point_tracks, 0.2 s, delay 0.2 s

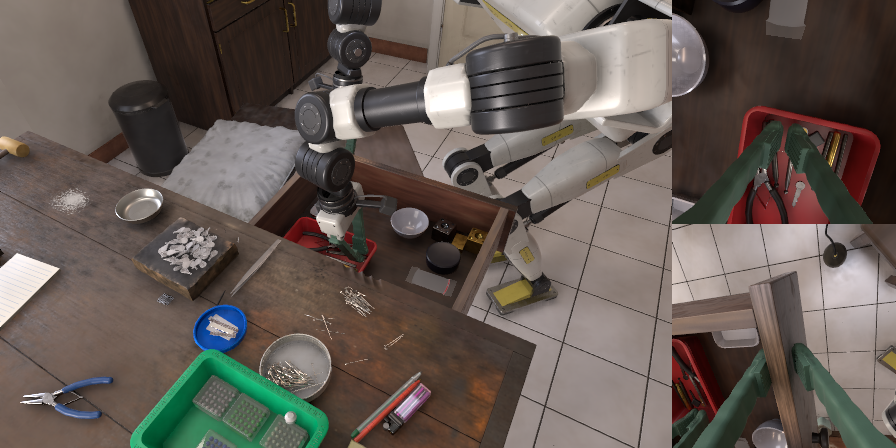R 20 -152 1080, -3 83 55, 51 -46 73, 18. L 44 57 940, 25 62 75, -44 76 -48, 4. Camera 762, -5 -69 -72
0: (345.7, 107.6, 1.014)
1: (339.4, 160.7, 1.066)
2: (347.5, 154.9, 1.094)
10: (342.8, 213.6, 0.850)
11: (354.2, 255.7, 0.934)
12: (359.2, 246.4, 0.946)

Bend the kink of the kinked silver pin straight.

0: (345.9, 107.5, 1.015)
1: (340.6, 159.9, 1.070)
2: (346.5, 155.6, 1.091)
10: (340.1, 213.7, 0.855)
11: (351.9, 255.4, 0.939)
12: (357.2, 244.8, 0.952)
